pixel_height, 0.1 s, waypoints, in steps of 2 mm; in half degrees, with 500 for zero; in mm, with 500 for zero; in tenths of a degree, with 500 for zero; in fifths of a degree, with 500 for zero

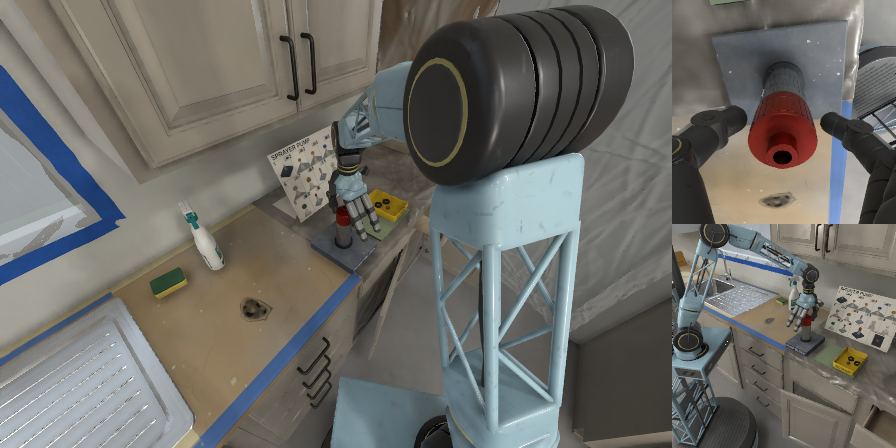R 32 554 611, -1 100 0, 66 0 -75, 70, tips 0 -48 174, 30 115 164, 0 46 175, -30 117 163. Base. Head 10 44. Camera 1640, 0 70 72, 100 0 0

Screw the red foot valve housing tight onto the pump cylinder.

R344214545500500499497t500502498i500507494m500498499r500506495 B499500500
